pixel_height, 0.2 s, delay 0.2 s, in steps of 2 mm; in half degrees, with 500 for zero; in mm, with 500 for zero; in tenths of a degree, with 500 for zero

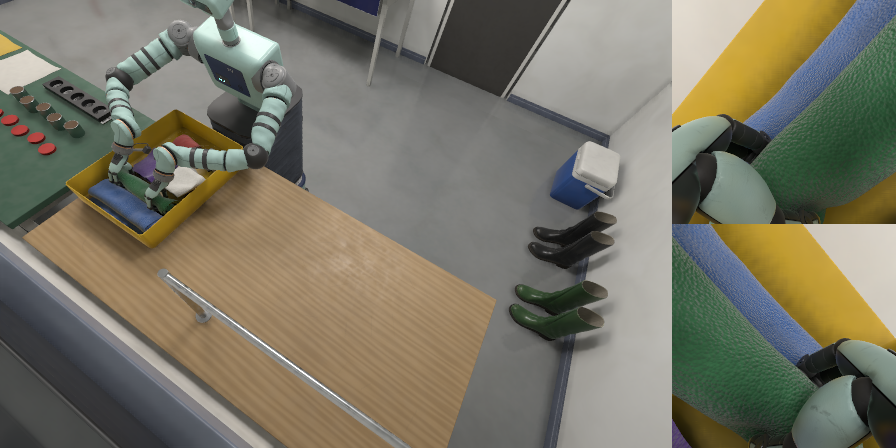R -707 1003 761, -2 100 -3, -54 -4 -84, 31, tips 13 18 104, 18 61 105, 3 61 105. L -556 1004 665, -2 100 -3, 54 4 84, 31, tips 12 -17 105, 18 -61 106, 4 -61 105. Base. Camera 1832, 8 85 52, 100 -10 0

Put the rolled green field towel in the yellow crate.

R125179415500500500506t500496500i500502500m500503500 L159202414500500500507t501504499i500497500m500498500 B500500500
